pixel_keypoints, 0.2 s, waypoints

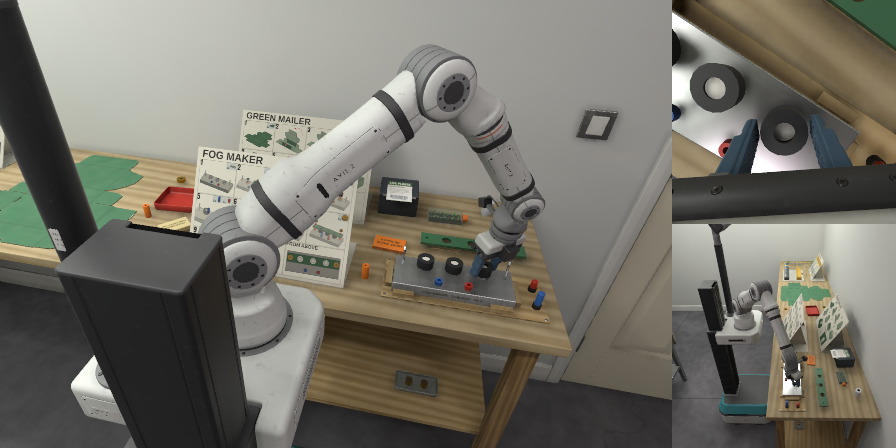R 363 109 1039, -11 70 70, 90 -23 37, 49. Base. Camera 734, 3 -82 -57

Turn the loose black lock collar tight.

R661506512638573494653555506 B500500500
